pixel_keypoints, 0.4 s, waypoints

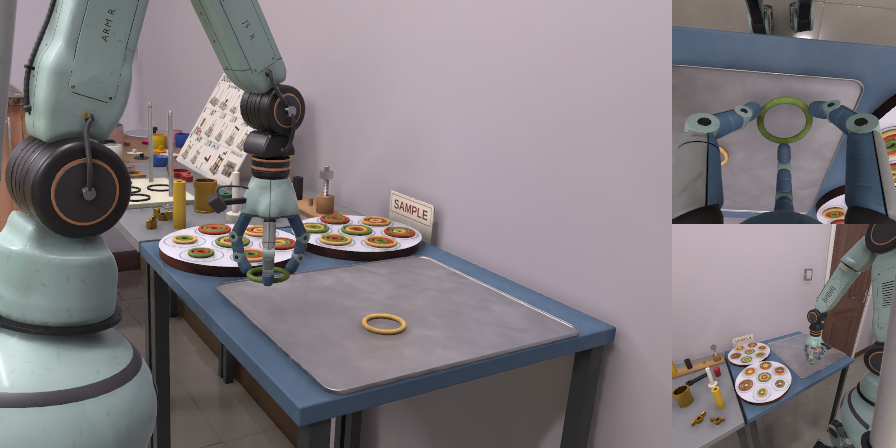R -107 70 1061, -5 97 25, -9 -26 96, 63, tips 0 -38 146, 34 20 147, -35 20 146. Base. Camera 419, 5 -96 -26

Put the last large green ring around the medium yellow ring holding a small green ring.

R387424618385532626387515606t500503499i496497499m504497499 B500500500
